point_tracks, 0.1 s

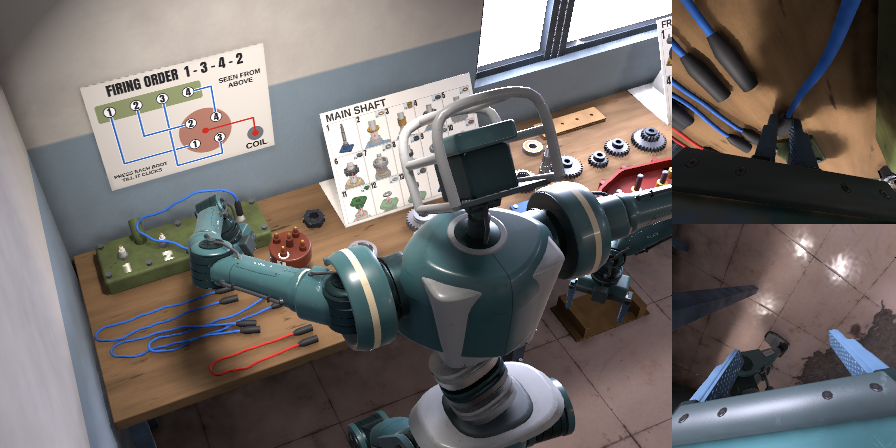R 621 206 1915, 4 71 70, 92 25 -30, 110. L -196 123 1934, 43 73 53, 29 -67 69, 16. Base. Camera 2211, -3 -71 -70
0: (603.8, 275.6, 1.831)
1: (566.5, 301.3, 1.934)
2: (621.6, 316.6, 1.895)
10: (229.7, 238.1, 1.870)
11: (256.8, 268.7, 1.946)
12: (251.5, 279.2, 1.922)
base: (0.000, 0.000, 0.000)

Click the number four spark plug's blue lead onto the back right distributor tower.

10: (229.3, 236.1, 1.865)
11: (255.4, 269.0, 1.936)
12: (252.4, 275.0, 1.922)
